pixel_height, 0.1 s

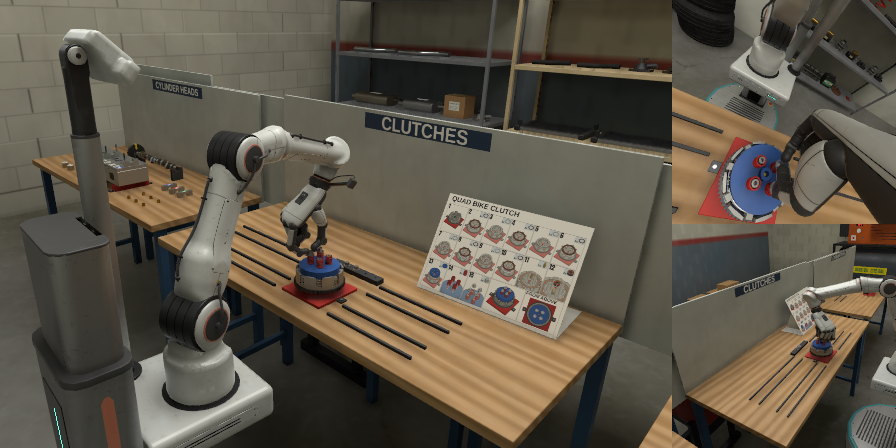R -64 635 1406, 16 98 8, -83 18 -52, 0, tips 24 52 155, 26 80 156, 9 64 89, -15 61 79, -31 59 72. Base. Camera 755, 1 36 93, 100 -2 0

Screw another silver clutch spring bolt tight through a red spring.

R309252120501496500500t500501500i500499500m500500500r500500499l501500500 B500500500
